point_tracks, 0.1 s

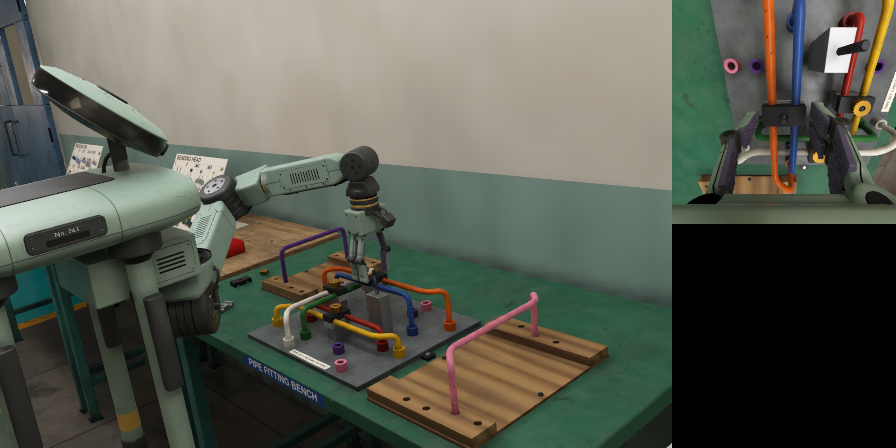R 84 103 1555, 14 95 27, -77 27 -58, 65. Base. Camera 652, -13 -95 -27
0: (365.5, 217.7, 1.523)
1: (385.7, 262.5, 1.580)
2: (357.9, 274.1, 1.531)
base: (0.000, 0.000, 0.000)

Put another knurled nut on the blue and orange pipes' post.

0: (363.0, 204.5, 1.518)
1: (379.4, 251.4, 1.568)
2: (359.5, 259.5, 1.533)
